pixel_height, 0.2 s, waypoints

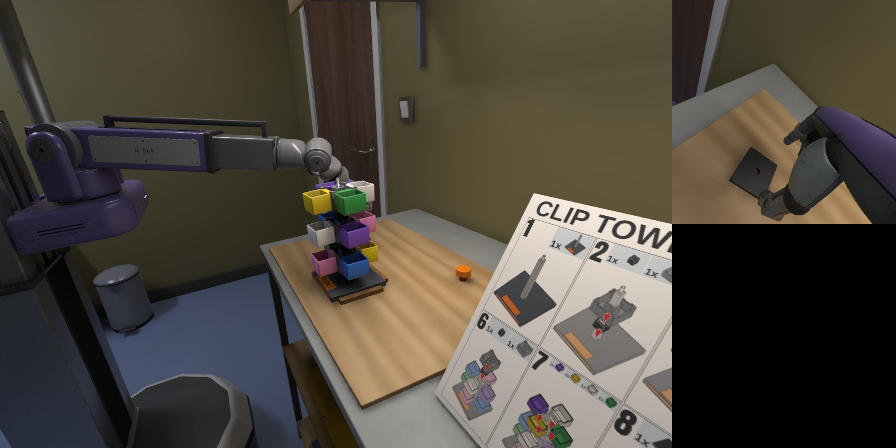R 29 316 898, -2 100 1, 87 1 50, 41, tips 15 6 122, 15 88 122, 6 37 86, -9 31 78, -18 32 70. Base. Camera 395, -3 34 94, 100 10 0

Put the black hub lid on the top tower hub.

R355222066t500500500i500499500m500500499r500500499l500500500
